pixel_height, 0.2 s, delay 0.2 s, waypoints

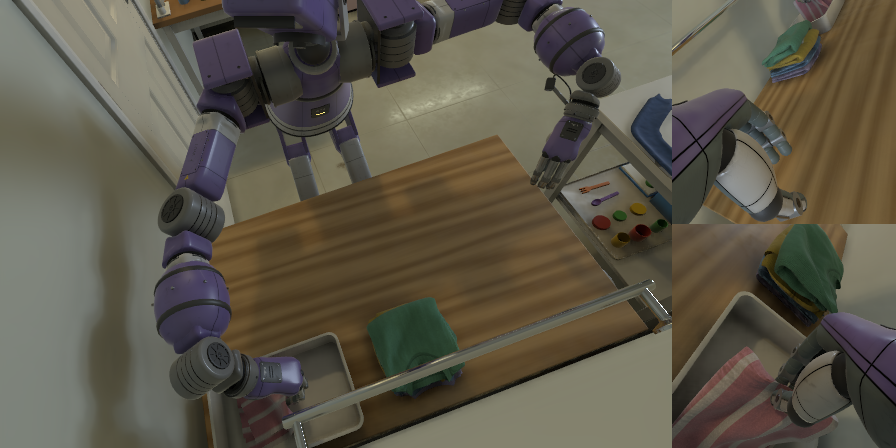R -188 759 80, -13 97 -21, 96 18 20, 0, tips 17 45 122, 20 59 125, 4 57 125, -13 52 122. L 399 750 536, -9 98 -15, 51 17 84, 40, tips 15 -19 125, 21 -74 125, 4 -74 126, -12 -75 122. Base. Camera 872, -10 86 50, 99 11 0

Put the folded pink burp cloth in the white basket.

R300385085501493486501t502523488i500480492m500490495r500500500 L539173122500500500499t500500500i500501500r500500500 B500499500
